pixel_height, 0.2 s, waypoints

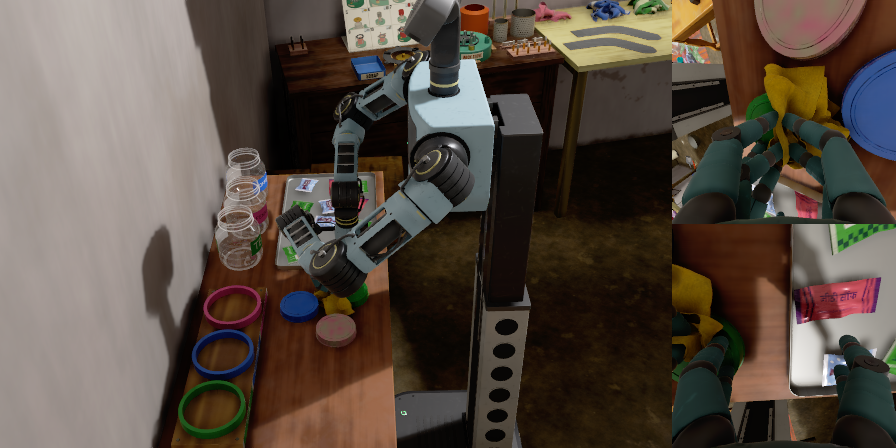R -35 1236 1538, 0 100 6, 2 -6 100, 112, tips 19 -66 131, 19 66 131, -19 66 131, -19 -66 131. L -66 1228 1430, 42 91 -1, -91 42 2, 0, tips 17 4 131, 19 -11 131, -19 -3 128, -19 11 127. Base. Camera 1272, -3 59 81, 100 6 0

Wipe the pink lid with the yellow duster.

R348260032503500500500t500501500i500500500m500500500r500504502 L329275076500500510500t501474483i500538473m500528480r500475484 B500500500
